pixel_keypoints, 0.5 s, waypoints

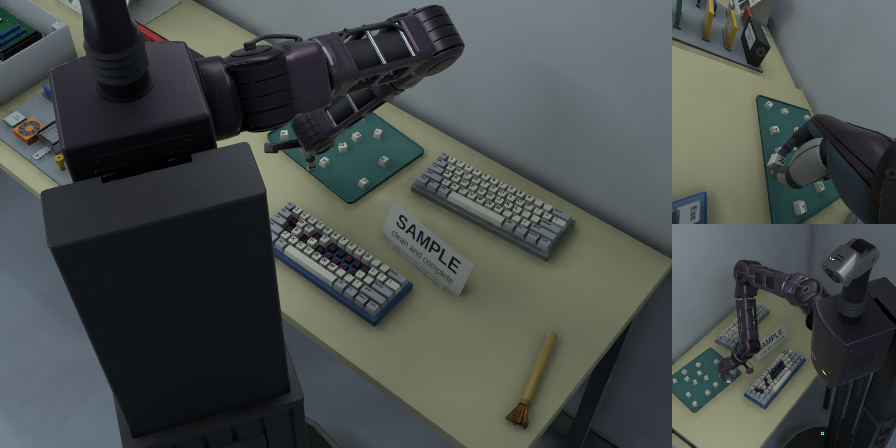R -46 -118 1656, 3 64 76, -3 -76 64, 4, tips 12 28 104, 13 52 105, 6 37 54, -9 34 49, -18 34 45. Base. Camera 1260, -2 -64 -76

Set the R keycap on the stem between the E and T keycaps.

R475422447482494452476485449t501507498i501494498m500500500r500501499l500501499
